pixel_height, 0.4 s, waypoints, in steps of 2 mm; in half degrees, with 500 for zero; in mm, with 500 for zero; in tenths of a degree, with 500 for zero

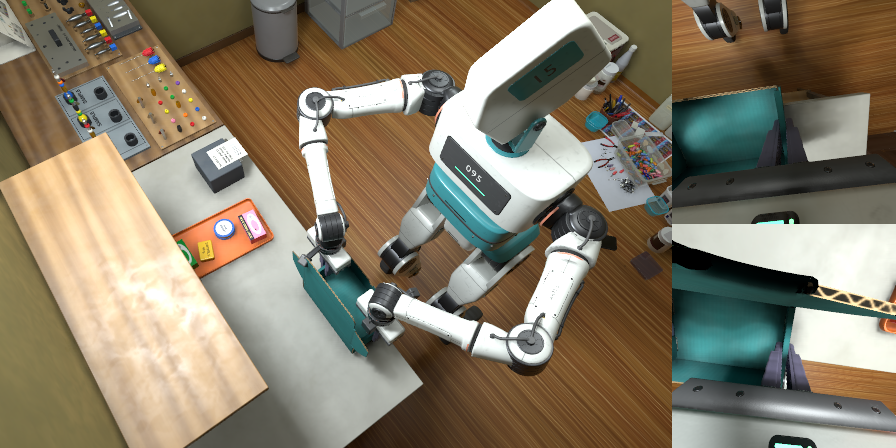R 32 1282 517, 0 100 0, -59 0 80, 8. L 159 1291 337, 2 100 -3, 60 -3 -80, 9. Base. Camera 2120, 4 89 46, 100 -4 0

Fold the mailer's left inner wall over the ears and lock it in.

R326268419500499500492 L374335411479499483491 B500500500
